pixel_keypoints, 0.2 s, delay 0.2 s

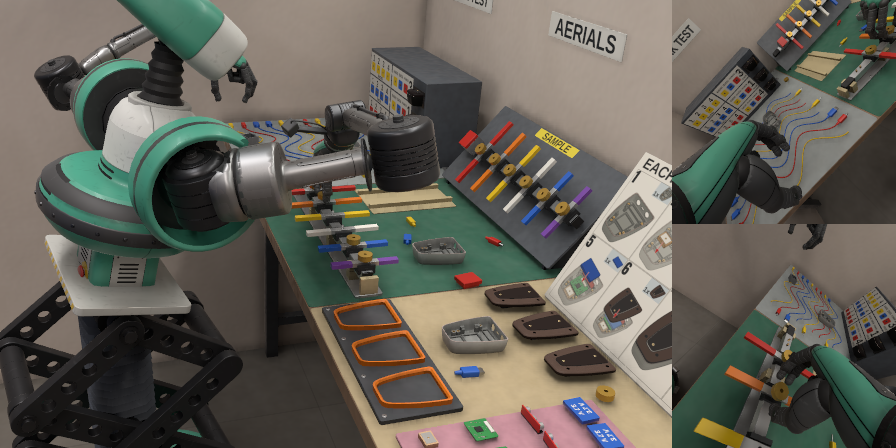R -25 -65 1540, -4 91 42, -20 -42 89, 34, tips 15 22 124, 24 71 125, 6 71 125, -10 40 63, -21 39 58. L -255 -313 1823, -4 90 43, -100 -1 -6, 50, tips 15 -14 125, 24 -79 125, 7 -80 125, -10 -40 66, -21 -39 59. Base. Camera 670, 4 -91 -42

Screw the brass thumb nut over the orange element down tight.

R489369501500457507476448495t500500500i500500500m500500500r500500503l500500500 L395235500383308500409309500t500501500m500500500r500500500l500500500 B500500500
